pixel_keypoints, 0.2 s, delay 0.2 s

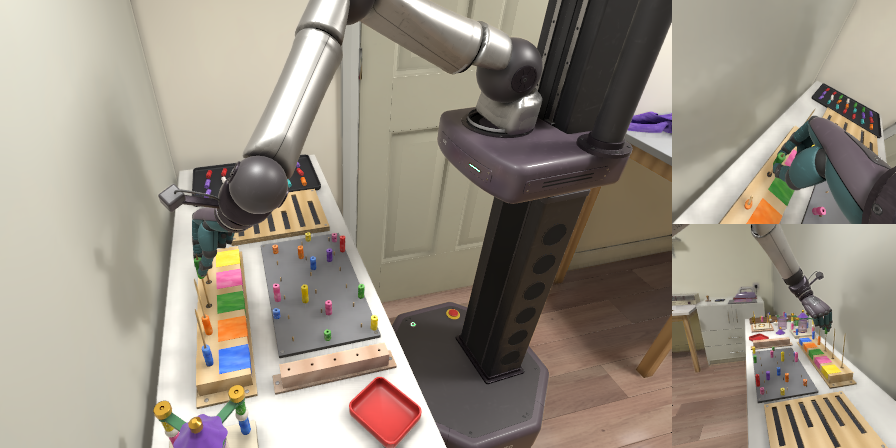R -229 68 732, -29 86 42, -48 -51 71, 2, tips 15 34 124, 16 56 126, 7 44 64, -10 42 58, -22 41 53. Base. Camera 611, -1 -81 -59

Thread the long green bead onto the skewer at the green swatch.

R383511556373601555370593549t500508498i501492497m500500500r500500500l500500500 B500500500
